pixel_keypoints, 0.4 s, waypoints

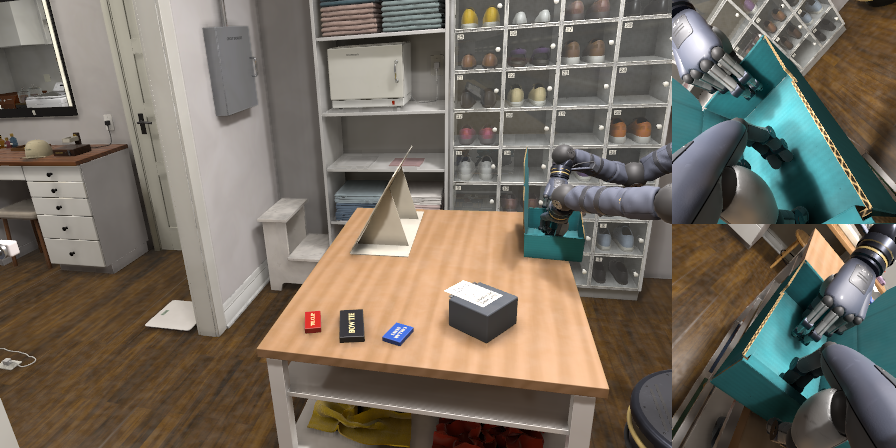R 743 -16 1695, -4 92 40, -37 35 -86, 18, tips 13 29 124, 23 62 124, 7 62 124, -10 43 55, -22 42 52. L 674 66 1555, -6 90 42, -35 38 -86, 48, tips 15 -15 124, 24 -78 125, 7 -78 125, -10 -40 66, -21 -39 59. Base. Camera 1523, -7 -93 -36

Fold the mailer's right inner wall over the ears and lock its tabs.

R726424495718472498718479492t501496500i501508501m500507501r500496511l501498506 L724486503715546499715531504t501500501i501500501m500500500r500500500l500500500 B500500500
